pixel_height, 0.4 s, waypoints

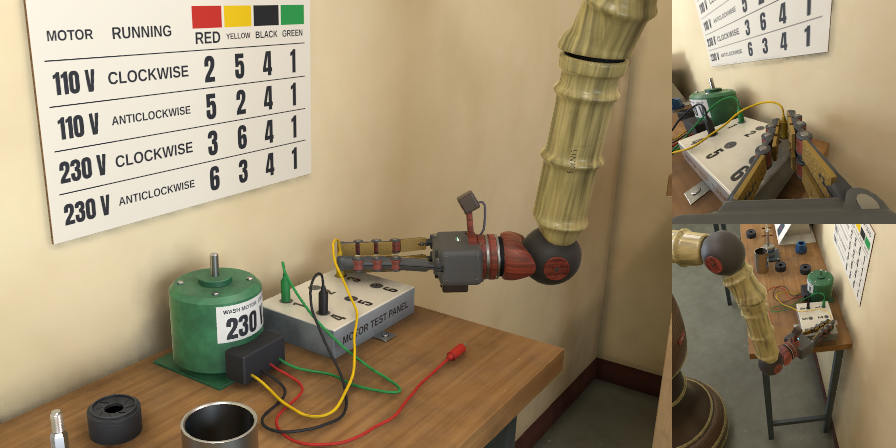R 21 355 984, -100 5 5, 5 0 100, 10. Base. Camera 419, 0 29 96, 100 0 0

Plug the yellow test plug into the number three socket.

R352259065500500500515 B500499500
